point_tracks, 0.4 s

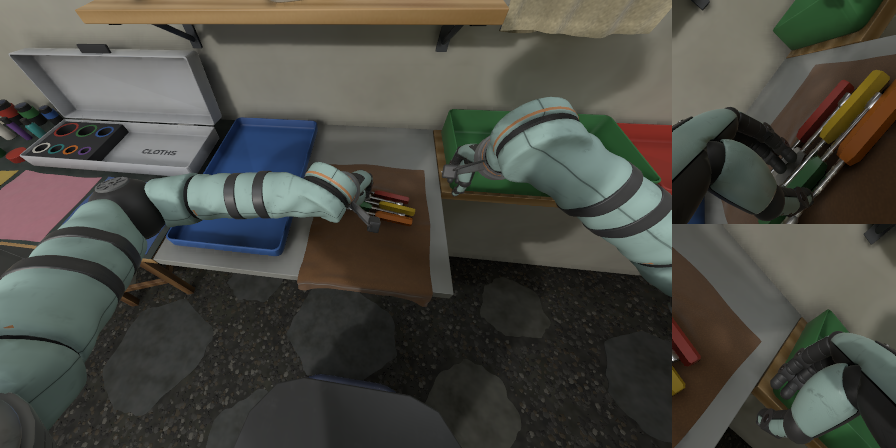R 232 -77 474, 4 55 84, 13 -83 54, 20, tips 13 23 104, 18 56 105, 4 56 105. L 56 -52 541, 12 41 91, -41 85 -33, 25, tips 12 -20 105, 18 -58 105, 3 -58 105. Base. Head 9 41. Camera 454, -4 -55 -83
0: (482.6, 130.4, 0.373)
1: (455.3, 191.5, 0.463)
2: (452.6, 176.2, 0.485)
3: (0.013, 0.023, 0.104)
4: (0.018, 0.056, 0.105)
5: (0.004, 0.056, 0.105)
10: (358.7, 166.8, 0.433)
11: (356.4, 208.3, 0.534)
12: (364.0, 191.8, 0.549)
13: (0.012, -0.020, 0.105)
14: (0.018, -0.058, 0.105)
15: (0.003, -0.058, 0.105)
base: (0.000, 0.000, 0.000)
head: (0.149, 0.719)

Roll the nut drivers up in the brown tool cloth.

0: (480.0, 128.1, 0.378)
1: (453.4, 189.0, 0.468)
2: (450.8, 173.9, 0.489)
10: (359.3, 162.7, 0.422)
11: (357.5, 204.4, 0.525)
12: (363.9, 190.4, 0.537)
13: (0.013, -0.027, 0.104)
14: (0.017, -0.055, 0.105)
15: (0.003, -0.056, 0.105)
head: (0.147, 0.720)
